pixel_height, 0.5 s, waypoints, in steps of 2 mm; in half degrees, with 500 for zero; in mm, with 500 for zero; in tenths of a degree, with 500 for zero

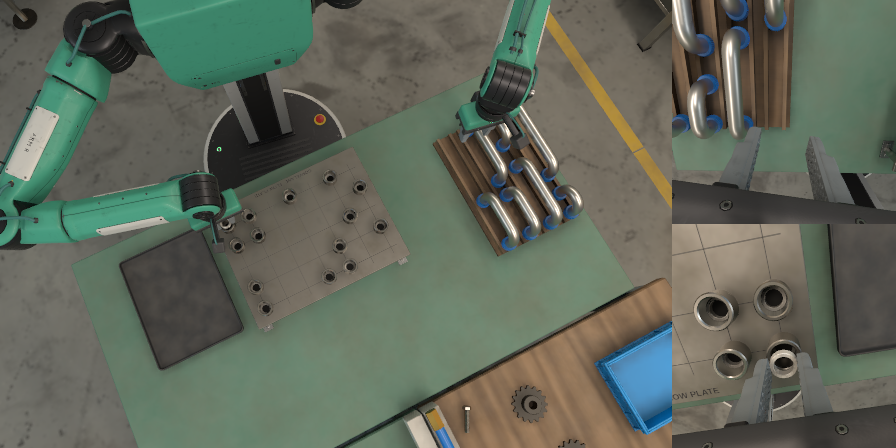R -270 1109 278, -1 100 0, -90 -1 -45, 24. L 296 1000 450, 0 100 1, -95 0 -30, 42. Base. Camera 2081, -1 97 24, 100 1 0

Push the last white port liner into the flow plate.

R224222482500500500494 L478137537500499500500 B500500500
